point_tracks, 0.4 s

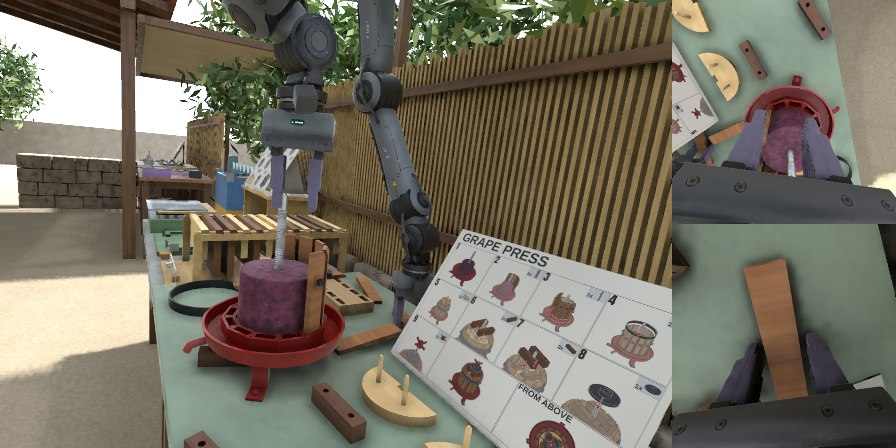R 175 237 921, -9 98 18, 99 6 15, 48. L -59 -33 550, -9 98 18, -100 -9 3, 40. Base. Camera 396, 9 -98 -18
0: (414.1, 273.7, 0.900)
1: (394.2, 321.2, 0.916)
2: (421.4, 321.9, 0.926)
10: (299.9, 113.7, 0.529)
11: (273.2, 198.0, 0.551)
12: (314.6, 201.9, 0.549)
base: (0.000, 0.000, 0.000)

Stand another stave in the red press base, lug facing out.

0: (414.2, 273.7, 0.900)
1: (404.0, 321.5, 0.919)
2: (411.9, 321.7, 0.922)
10: (300.0, 113.7, 0.529)
11: (273.3, 198.0, 0.551)
12: (314.7, 201.9, 0.549)
